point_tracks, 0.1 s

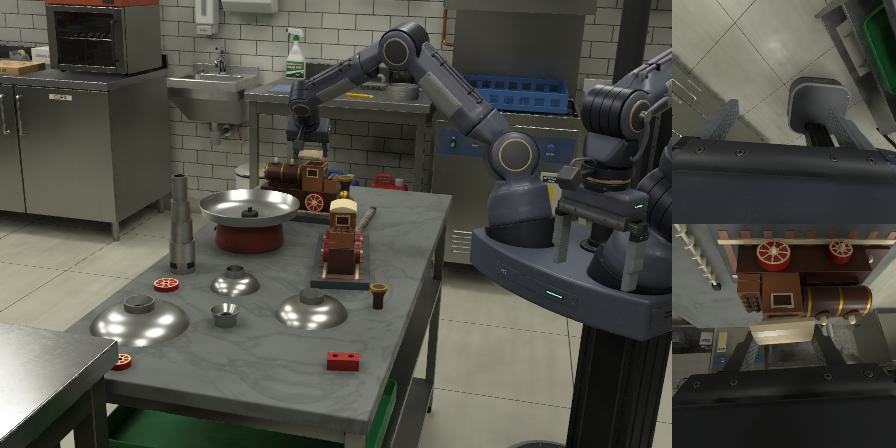R -65 -197 2067, 7 51 86, -99 -7 12, 64. L 366 62 1085, -3 95 31, -54 -28 79, 110. Base. Camera 1441, 3 -95 -31
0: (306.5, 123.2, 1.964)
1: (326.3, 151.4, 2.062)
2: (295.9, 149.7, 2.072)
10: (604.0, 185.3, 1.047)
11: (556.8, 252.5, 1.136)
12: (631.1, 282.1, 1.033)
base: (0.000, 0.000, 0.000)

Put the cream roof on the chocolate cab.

0: (307.2, 124.7, 2.004)
1: (327.2, 152.6, 2.099)
2: (301.3, 150.7, 2.114)
10: (603.8, 185.1, 1.047)
11: (556.7, 252.3, 1.136)
12: (630.9, 281.8, 1.034)
